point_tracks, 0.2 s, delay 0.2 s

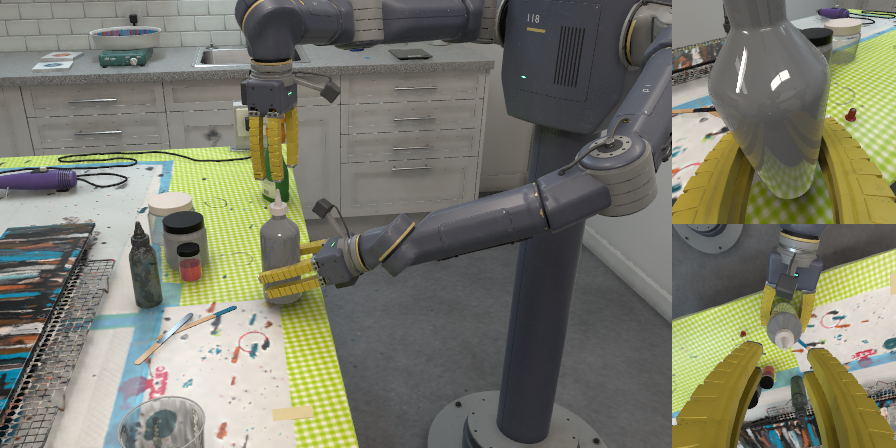R -98 -90 1050, 1 91 42, -25 41 -88, 47. L -107 88 1136, -88 23 42, 31 -40 86, 65. Camera 610, -1 -91 -42
0: (272.2, 96.2, 0.999)
1: (282.4, 161.8, 1.079)
2: (268.6, 175.5, 1.020)
10: (334.0, 258.6, 1.085)
11: (283.9, 261.5, 1.172)
12: (265.3, 283.8, 1.099)

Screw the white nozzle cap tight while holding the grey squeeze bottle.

0: (272.2, 96.2, 0.999)
1: (282.3, 161.9, 1.079)
2: (268.8, 175.3, 1.021)
10: (333.9, 262.0, 1.089)
11: (283.0, 266.0, 1.172)
12: (266.9, 285.2, 1.109)
